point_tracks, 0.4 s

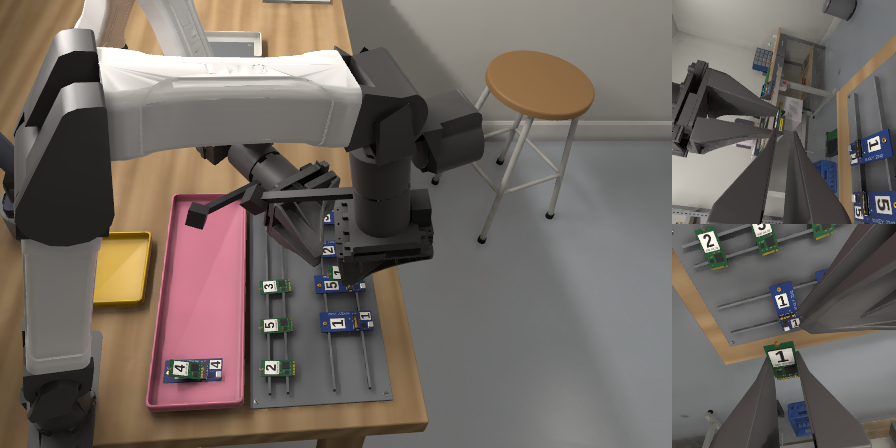R 12 55 661, 9 65 76, -4 -76 65, 21. L -28 36 682, 67 63 -40, -17 65 74, 13. Camera 1466, 8 -65 -76
0: (336.8, 199.9, 0.570)
1: (346.5, 284.4, 0.647)
2: (344.7, 256.0, 0.674)
10: (250.4, 192.6, 0.730)
11: (309.6, 261.4, 0.695)
12: (313.4, 244.7, 0.670)

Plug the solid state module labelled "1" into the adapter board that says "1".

0: (336.8, 199.9, 0.570)
1: (346.2, 280.7, 0.651)
2: (344.9, 259.3, 0.671)
10: (259.7, 203.0, 0.714)
11: (320.9, 273.7, 0.679)
12: (324.6, 257.2, 0.654)
